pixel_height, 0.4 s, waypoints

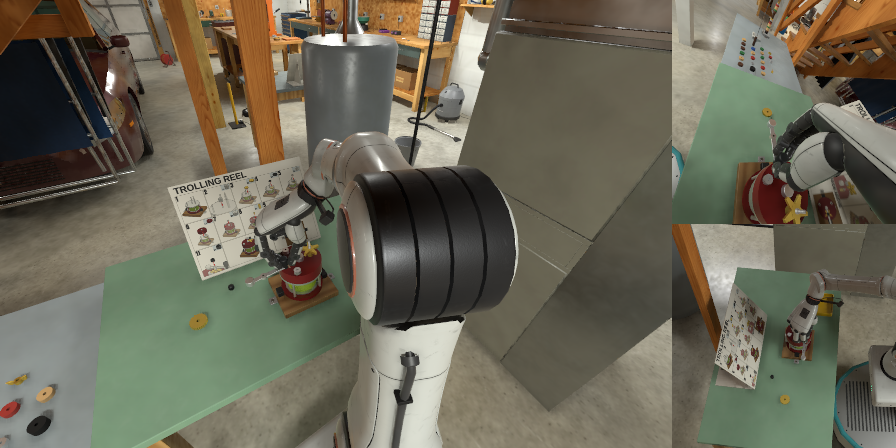R -131 536 511, 2 100 -1, -100 2 1, 11, tips 22 50 176, 34 81 178, 9 84 177, -14 60 80, -31 60 73. Base. Camera 722, 0 63 77, 100 0 0

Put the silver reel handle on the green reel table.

R254304088500500501489t502517494i498492497m500492496r500500500l501500500 B500500500
